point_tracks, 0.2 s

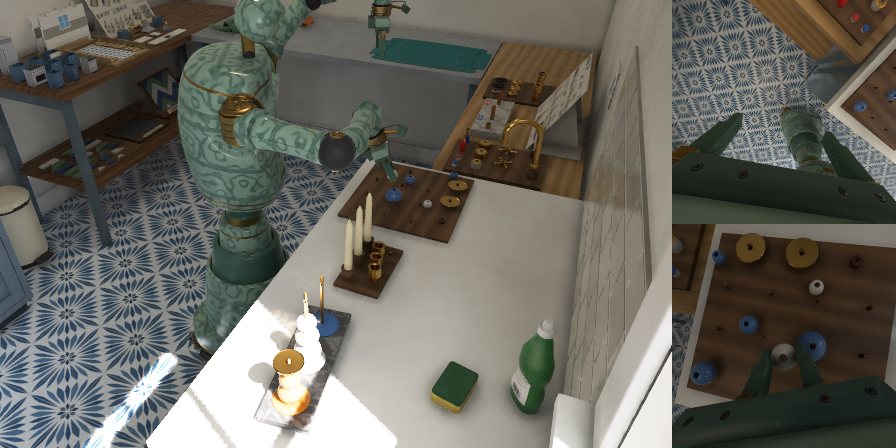R 173 -154 1693, 42 74 53, 0 59 -81, 33. L 154 -608 1923, 0 81 58, 1 58 -81, 110. Base. Camera 945, 1 -81 -59
0: (376.5, 141.0, 1.629)
1: (390.6, 168.6, 1.714)
2: (391.9, 177.4, 1.671)
10: (380.7, 13.2, 1.853)
11: (380.6, 55.1, 1.871)
12: (377.8, 42.8, 1.976)
base: (0.000, 0.000, 0.000)

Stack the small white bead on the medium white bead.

0: (370.7, 144.0, 1.586)
1: (385.7, 172.5, 1.669)
2: (386.5, 181.3, 1.628)
10: (380.7, 13.2, 1.853)
11: (380.6, 55.1, 1.870)
12: (377.8, 42.8, 1.976)
